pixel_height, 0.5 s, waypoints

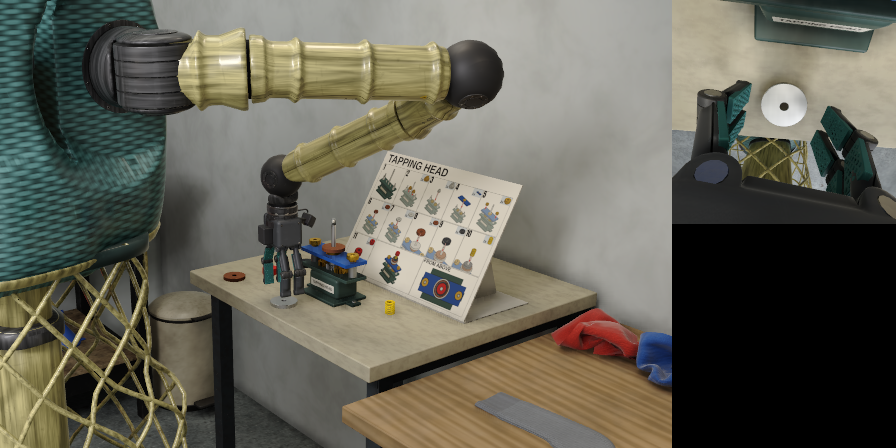R -106 661 1835, 1 100 0, 45 0 -89, 78. Base. Camera 708, 0 28 96, 100 -1 0

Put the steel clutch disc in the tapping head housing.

R282295018 B500500500
